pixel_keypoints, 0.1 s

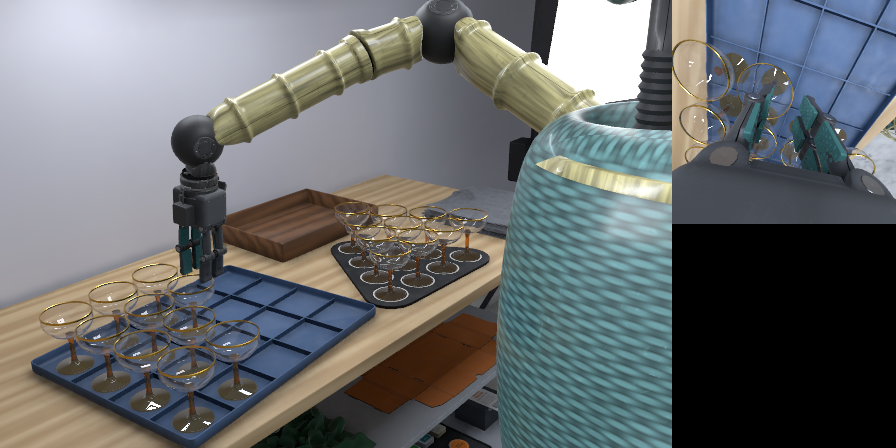R -241 74 1233, -5 92 40, 82 27 -51, 36. Camera 631, -3 -94 -34

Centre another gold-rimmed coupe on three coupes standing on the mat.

R364473502355558502377573502
